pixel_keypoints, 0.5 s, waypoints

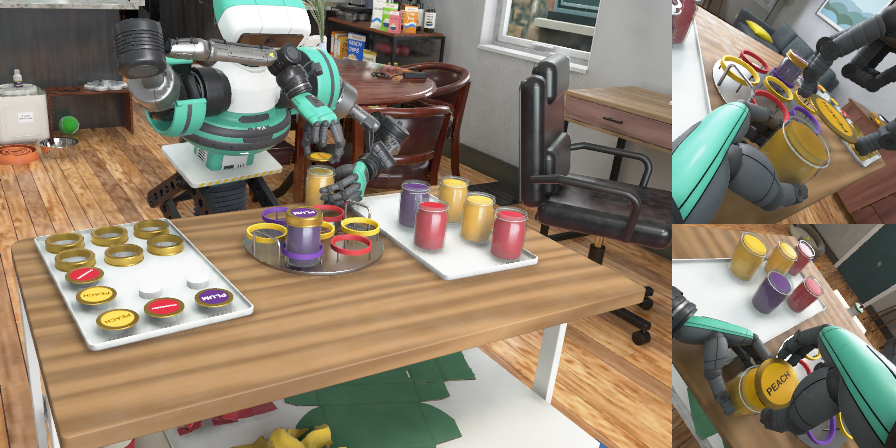R -33 -159 1585, -5 93 36, 81 25 -53, 60, tips 15 9 124, 24 84 125, 6 84 125, -10 41 64, -21 39 57. L -35 -85 1618, -93 30 -23, -33 -36 87, 59, tips 16 -9 125, 21 -83 126, 4 -84 125, -13 -84 122, -27 -79 109. Base. Camera 580, 6 -93 -37

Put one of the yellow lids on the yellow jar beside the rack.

R488315501472388500499398503t500501500i500499500m500500500r500500500l500500500 L531423500480438496488451504t501458490i499523497m501513498r501505499l498501500 B500500500
